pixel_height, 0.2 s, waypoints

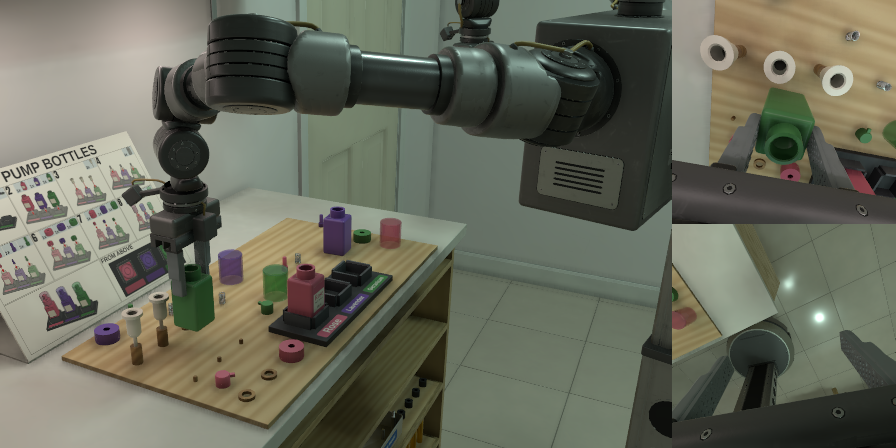R 308 296 1595, 0 100 0, 64 0 77, 110. L -221 467 973, 0 100 1, 45 -1 89, 47. Base. Camera 595, 0 36 93, 100 0 0

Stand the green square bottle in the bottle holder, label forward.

R469095298 L207247174500517500488 B500500500
